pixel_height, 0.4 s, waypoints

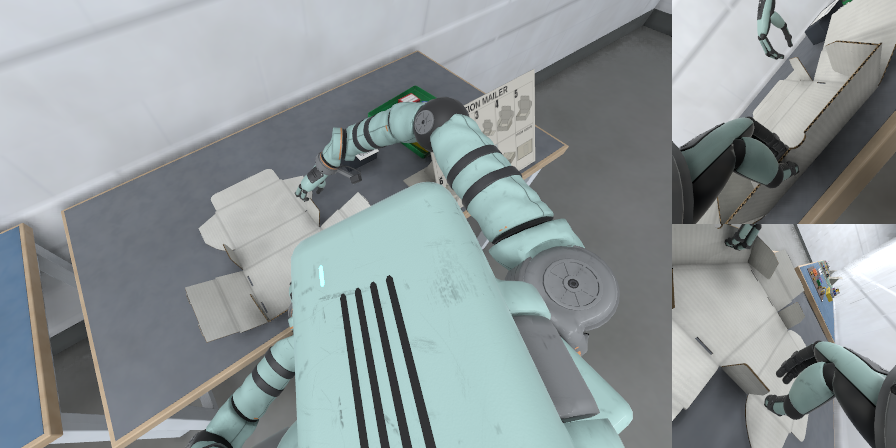R -105 728 571, -9 97 24, -88 3 -47, 26, tips 12 20 104, 17 59 105, 3 59 106. L -125 790 281, -7 99 13, 46 14 -88, 0, tips 13 -31 103, 17 -41 103, 4 -41 103. Base. Camera 842, -4 84 54, 100 5 0

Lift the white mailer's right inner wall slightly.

R311195106500500500501t500500500i500499500m500499500 L302298047499500501500t503474487i500514493m500506497 B500500500
